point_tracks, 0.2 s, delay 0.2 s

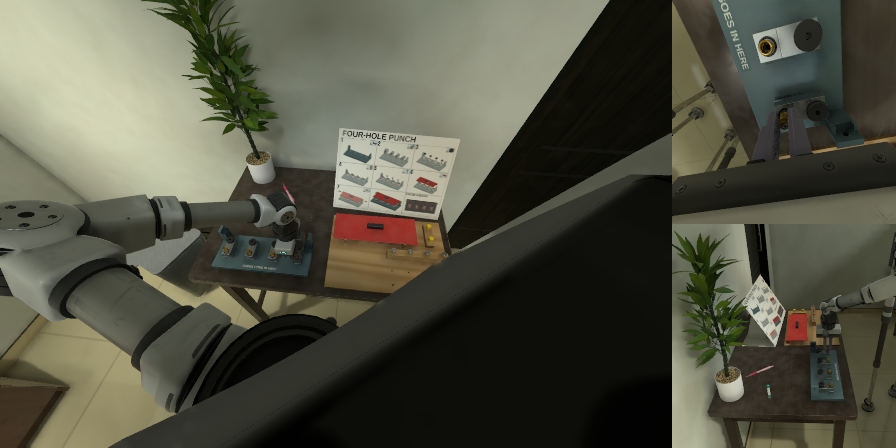R -137 97 725, 0 60 80, 10 -80 60, 11. Camera 704, 0 -60 -80
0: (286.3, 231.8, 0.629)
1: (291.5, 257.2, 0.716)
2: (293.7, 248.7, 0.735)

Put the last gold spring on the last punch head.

0: (286.5, 232.7, 0.633)
1: (291.4, 259.3, 0.716)
2: (294.2, 247.9, 0.741)
